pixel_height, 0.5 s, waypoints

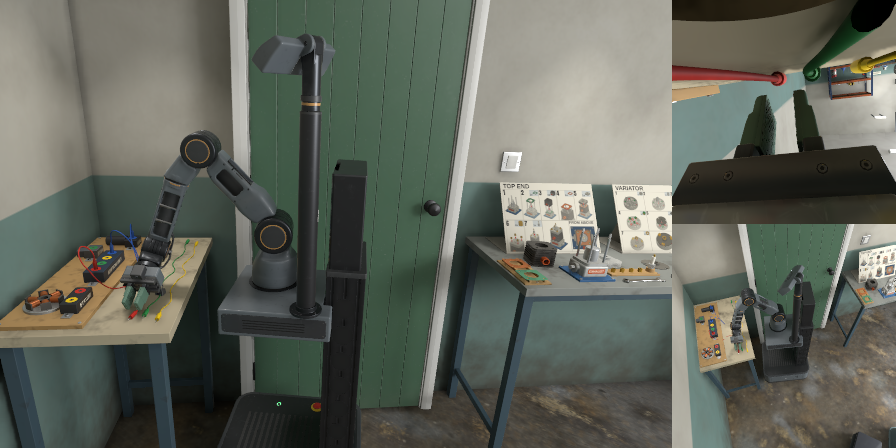R -525 591 1013, -3 50 -87, 100 1 -2, 22. Base. Camera 631, 1 32 95, 100 -5 0

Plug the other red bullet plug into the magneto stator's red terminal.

R133307023 B500500500
